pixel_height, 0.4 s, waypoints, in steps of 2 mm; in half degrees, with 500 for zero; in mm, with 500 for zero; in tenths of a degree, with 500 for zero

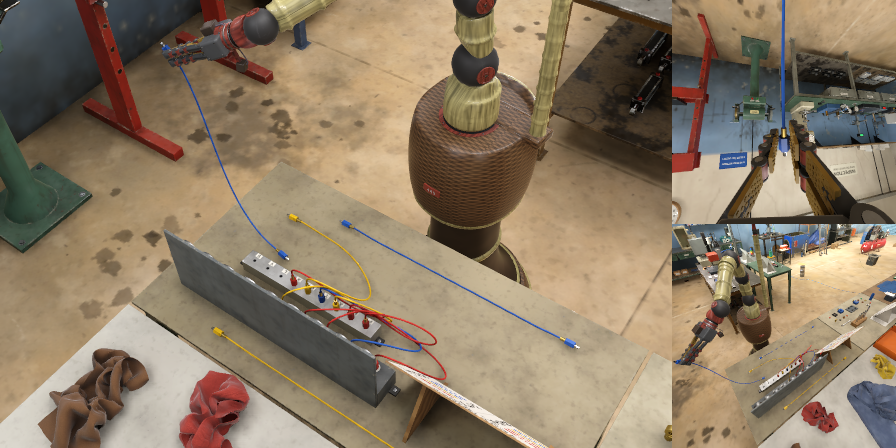R -466 1205 1604, -85 45 29, -32 -1 -95, 17. Base. Camera 1792, -4 76 65, 100 6 0

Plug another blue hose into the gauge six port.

R171036320504497512483 B500500500
